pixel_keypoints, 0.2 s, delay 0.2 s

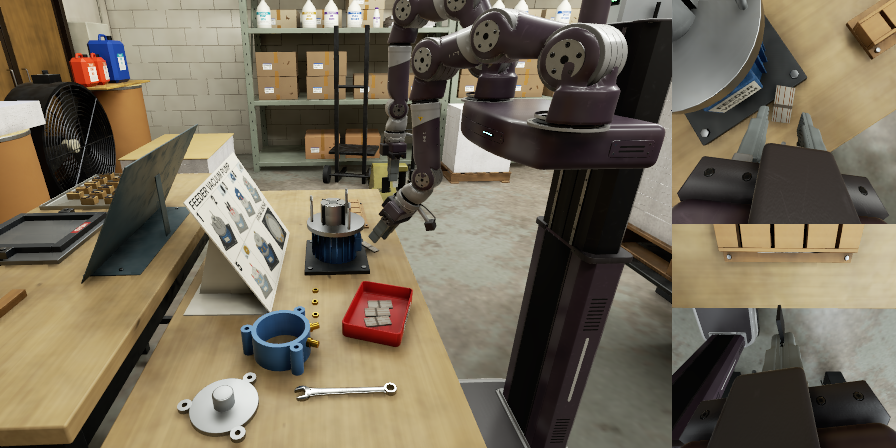R 190 -158 1344, 0 92 40, -23 -39 89, 3. L 122 32 1130, -48 67 57, 64 -18 75, 38. Base. Camera 534, -1 -92 -40

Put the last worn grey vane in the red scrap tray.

R557376500555429503554428497 L560483513542522513531528514 B500500500
